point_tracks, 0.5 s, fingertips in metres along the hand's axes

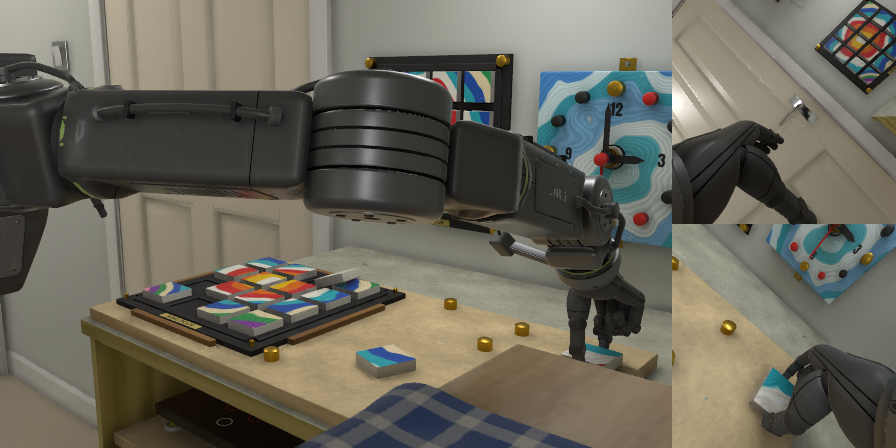R 287 143 803, 1 98 21, 71 -15 68, 30, tips 13 10 104, 13 68 105, 6 37 59, -8 34 53, -18 33 48. L -401 -60 1321, 48 58 66, -47 80 -36, 81, tips 13 10 103, 18 -89 104, 3 -90 105, -11 -90 102, -24 -88 86. Base. Camera 344, -1 -98 -21
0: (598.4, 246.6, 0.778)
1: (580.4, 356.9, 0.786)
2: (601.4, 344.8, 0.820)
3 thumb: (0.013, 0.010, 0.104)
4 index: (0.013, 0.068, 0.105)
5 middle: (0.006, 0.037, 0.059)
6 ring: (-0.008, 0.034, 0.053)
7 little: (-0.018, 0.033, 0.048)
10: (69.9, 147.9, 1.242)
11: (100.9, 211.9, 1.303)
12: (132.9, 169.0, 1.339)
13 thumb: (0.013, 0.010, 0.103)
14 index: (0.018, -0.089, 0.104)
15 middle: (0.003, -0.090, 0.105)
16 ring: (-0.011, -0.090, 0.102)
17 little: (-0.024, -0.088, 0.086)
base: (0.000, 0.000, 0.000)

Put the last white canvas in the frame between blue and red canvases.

0: (581.8, 207.3, 0.779)
1: (568.1, 316.5, 0.791)
2: (581.5, 308.9, 0.816)
3 thumb: (0.013, 0.022, 0.103)
4 index: (0.014, 0.055, 0.103)
5 middle: (0.006, 0.037, 0.055)
6 ring: (-0.008, 0.034, 0.051)
7 little: (-0.017, 0.033, 0.045)
